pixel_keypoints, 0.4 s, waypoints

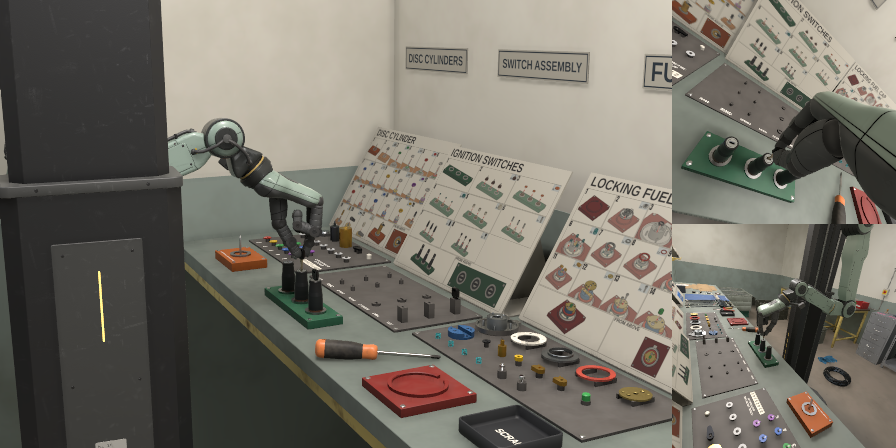R -65 48 1652, 10 97 20, 96 -15 23, 0, tips 21 47 148, 24 65 150, 8 54 76, -13 51 67. Base. Camera 1347, -1 -98 -22

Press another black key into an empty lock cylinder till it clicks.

R458457502460551502470548502t506523490i502477489m500499501r500500500 B500500500
